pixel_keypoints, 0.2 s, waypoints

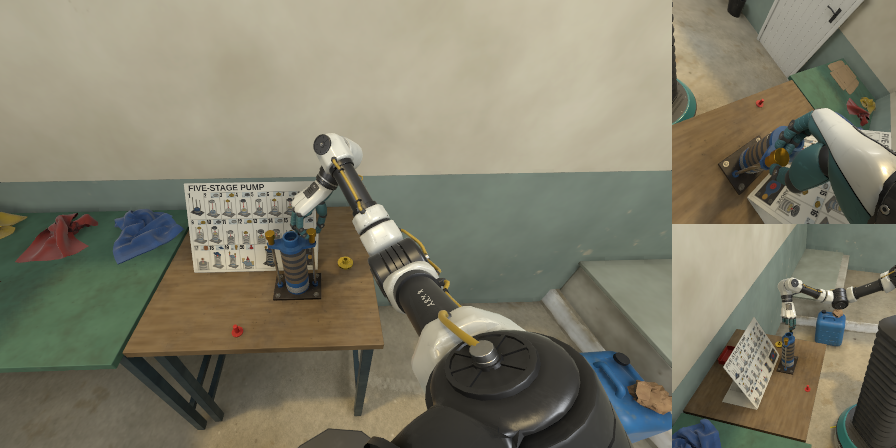R -67 19 757, 0 76 65, -90 29 -33, 19, tips 16 29 124, 23 64 125, 6 63 125, -10 43 56, -22 42 51. Base. Head -42 41. Camera 756, 0 -76 -65

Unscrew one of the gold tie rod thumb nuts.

R471455501478508498470511504t499517495i499494498m500492497r500500500l501499500 B500500500
